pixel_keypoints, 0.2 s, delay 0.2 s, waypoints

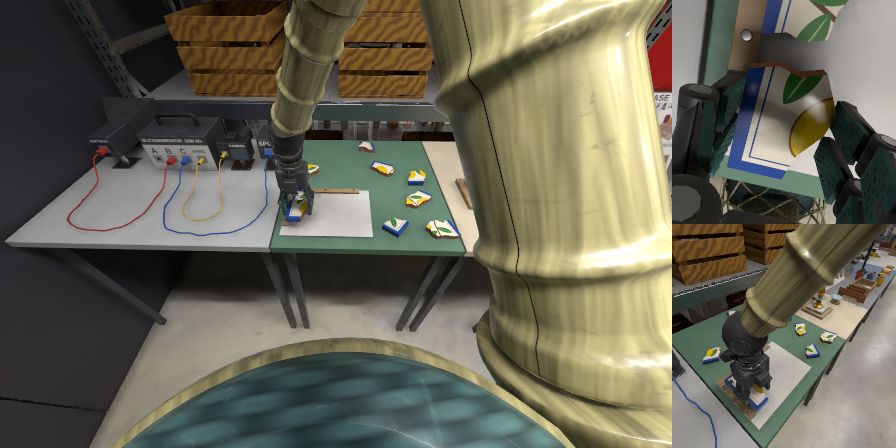R -118 -56 744, 0 67 74, 100 2 -2, 63. Camera 577, 0 -67 -74

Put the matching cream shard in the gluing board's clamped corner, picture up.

R459430534453475530474475530
